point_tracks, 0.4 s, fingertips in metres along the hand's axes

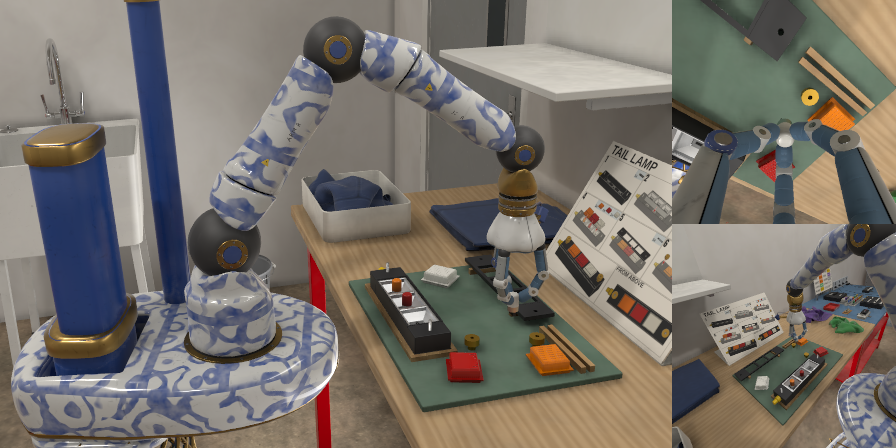R 297 118 1238, 4 93 36, 35 32 -88, 12, tips 0 -13 145, 13 8 145, -12 7 145. Base. Camera 676, -3 -93 -36
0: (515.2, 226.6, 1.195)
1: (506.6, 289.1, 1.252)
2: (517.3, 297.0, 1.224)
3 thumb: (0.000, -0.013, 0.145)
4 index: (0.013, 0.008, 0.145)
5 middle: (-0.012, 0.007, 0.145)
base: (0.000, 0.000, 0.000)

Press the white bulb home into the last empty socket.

0: (450.8, 221.8, 1.223)
1: (446.2, 284.6, 1.275)
2: (451.9, 289.3, 1.258)
3 thumb: (0.000, 0.005, 0.134)
4 index: (-0.011, -0.006, 0.129)
5 middle: (0.011, -0.006, 0.128)
